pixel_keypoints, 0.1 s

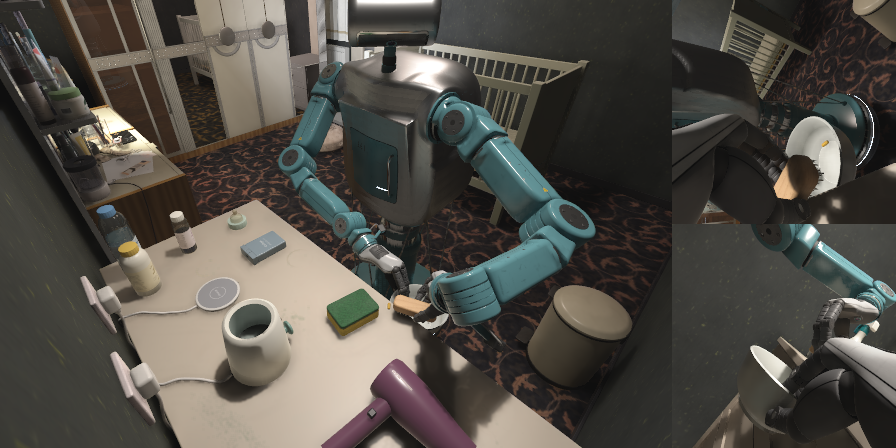R 161 173 825, 37 92 14, 39 -2 -92, 0, tips 15 39 124, 20 52 125, 3 53 125. L 174 172 691, -36 62 70, -41 56 -71, 28, tips 15 -24 124, 20 -67 125, 4 -68 125. Camera 1417, -3 -79 -61

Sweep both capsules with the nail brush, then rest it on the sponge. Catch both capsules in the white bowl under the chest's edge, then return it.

R544535507559599506564602506t501526488i500481491m502491495 L620568475582627481585608468t503472491i500518494m500509497
